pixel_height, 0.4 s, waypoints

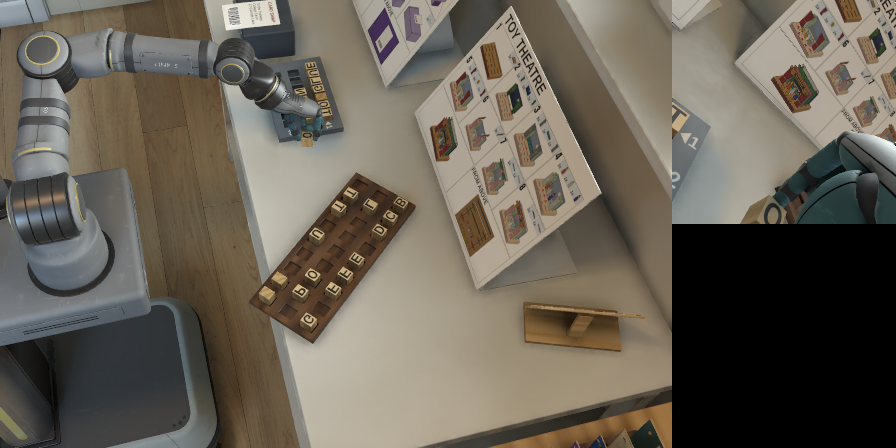R -17 1187 966, 11 99 -12, 99 -12 -8, 9, tips 13 23 105, 13 53 105, 6 37 54. Base. Camera 1255, 3 84 54, 100 -3 0

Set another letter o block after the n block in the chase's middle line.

R299087066493474496491t501512497i502489496m500500500 B500500500
